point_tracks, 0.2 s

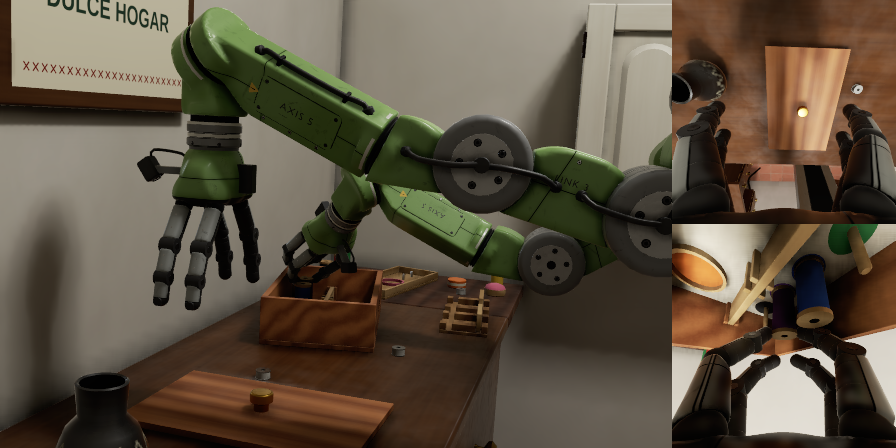R -58 83 1395, -43 60 68, -83 4 -56, 25, tips 18 -19 147, 18 21 146, -18 15 145, -18 -12 145. L -141 65 861, -5 99 14, 31 -12 94, 126, tips 18 74 147, 18 -74 147, -18 -74 147, -18 74 147. Base. Camera 359, 5 -99 -14
0: (331.4, 229.6, 1.314)
1: (313.4, 267.8, 1.408)
2: (292.6, 269.6, 1.383)
3: (0.018, -0.019, 0.147)
4: (0.018, 0.021, 0.146)
5: (-0.018, 0.015, 0.145)
6: (-0.018, -0.012, 0.145)
10: (212.4, 174.0, 0.844)
11: (237.7, 269.6, 0.930)
12: (176.6, 294.2, 0.792)
13: (0.018, 0.074, 0.147)
14: (0.018, -0.074, 0.147)
15: (-0.018, -0.074, 0.147)
16: (-0.018, 0.074, 0.147)
base: (0.000, 0.000, 0.000)

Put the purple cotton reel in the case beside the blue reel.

0: (331.2, 229.5, 1.314)
1: (309.9, 268.0, 1.404)
2: (295.9, 269.2, 1.387)
3: (0.018, -0.018, 0.147)
4: (0.018, 0.019, 0.146)
10: (212.3, 174.1, 0.844)
11: (237.6, 269.7, 0.930)
12: (176.5, 294.2, 0.792)
